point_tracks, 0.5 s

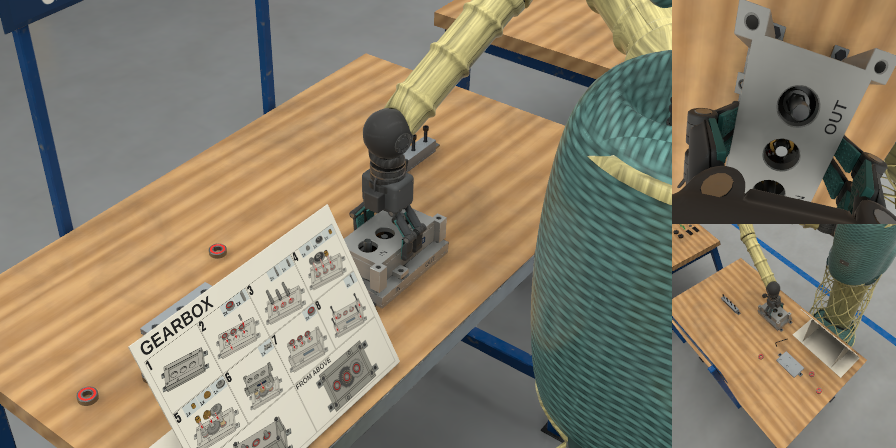R 96 29 1919, 3 80 60, 77 37 -52, 98. Base. Camera 1242, -2 -80 -60
0: (386.7, 185.5, 1.847)
1: (361.6, 227.0, 1.950)
2: (412.2, 250.7, 1.888)
base: (0.000, 0.000, 0.000)

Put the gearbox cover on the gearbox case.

0: (386.7, 188.3, 1.850)
1: (363.7, 230.5, 1.950)
2: (409.9, 252.3, 1.894)
